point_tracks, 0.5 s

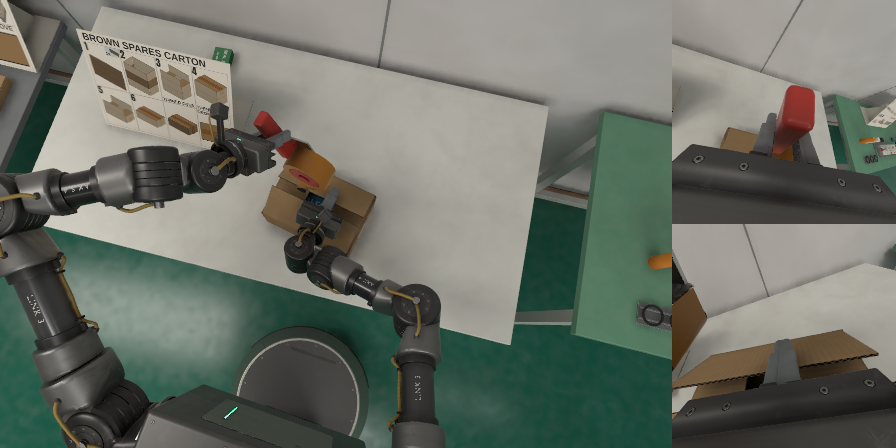R -4 -81 1166, 40 -74 54, 90 42 -9, 0. L -115 -182 889, 57 -45 69, 82 35 -45, 22. Base. Camera 1271, 0 -22 -98
0: (314.2, 226.1, 1.102)
1: (330.0, 190.8, 1.167)
2: (336.8, 194.0, 1.165)
10: (235.2, 153.7, 0.807)
11: (286.0, 135.9, 0.880)
12: (270.2, 130.5, 0.899)
base: (0.000, 0.000, 0.000)

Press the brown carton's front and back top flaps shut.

0: (315.3, 229.1, 1.136)
1: (330.5, 194.6, 1.201)
2: (337.1, 197.6, 1.199)
10: (298.2, 184.0, 0.804)
11: (336.2, 161.3, 0.886)
12: (327.8, 158.0, 0.893)
